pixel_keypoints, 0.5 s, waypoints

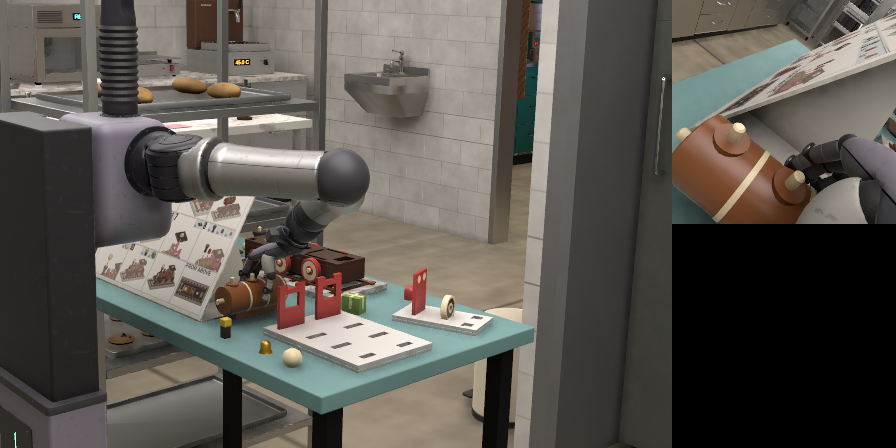R -153 131 1958, -22 97 5, -67 -18 72, 50, tips 13 11 104, 17 74 105, 3 74 105, -11 74 102. Base. Camera 615, 2 -97 -22

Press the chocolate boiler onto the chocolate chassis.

R471429527456522535454511535t501518497i500487499m500495500r500498500 B500500500
